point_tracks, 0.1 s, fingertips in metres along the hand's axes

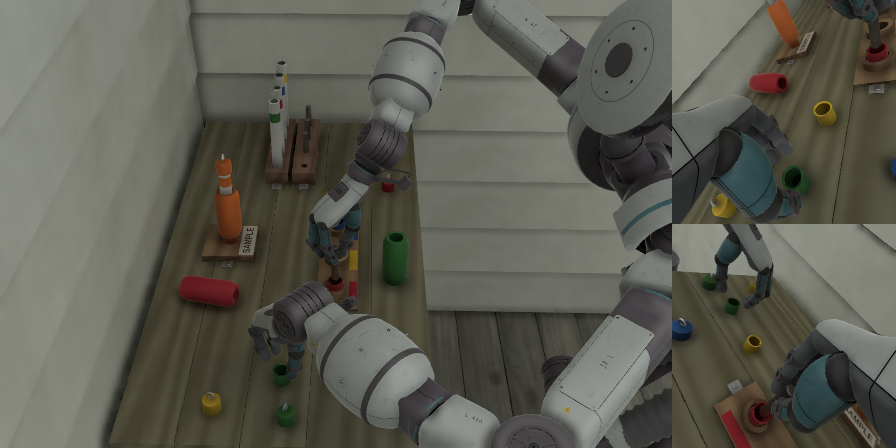R -1 59 1783, 0 80 60, -88 28 -38, 5, tips 21 44 153, 34 68 155, 8 69 155. L -106 260 1616, 1 80 61, 63 47 -62, 47, tips 22 -24 153, 34 -92 155, 9 -91 154. Base. Camera 1240, 0 -80 -60
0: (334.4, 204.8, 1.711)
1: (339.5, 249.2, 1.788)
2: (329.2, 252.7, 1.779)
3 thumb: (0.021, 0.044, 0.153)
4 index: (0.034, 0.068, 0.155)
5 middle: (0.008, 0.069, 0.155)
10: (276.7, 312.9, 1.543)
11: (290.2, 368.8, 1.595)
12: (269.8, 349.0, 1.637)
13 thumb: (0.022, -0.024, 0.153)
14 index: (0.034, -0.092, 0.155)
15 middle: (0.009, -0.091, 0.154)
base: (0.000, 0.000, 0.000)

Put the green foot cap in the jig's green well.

0: (334.4, 211.0, 1.721)
1: (338.5, 255.3, 1.796)
2: (330.2, 258.1, 1.789)
3 thumb: (0.023, 0.054, 0.150)
4 index: (0.032, 0.061, 0.153)
5 middle: (0.008, 0.064, 0.152)
10: (276.7, 312.9, 1.543)
11: (290.3, 368.8, 1.595)
12: (269.8, 348.9, 1.637)
13 thumb: (0.022, -0.025, 0.153)
14 index: (0.034, -0.092, 0.154)
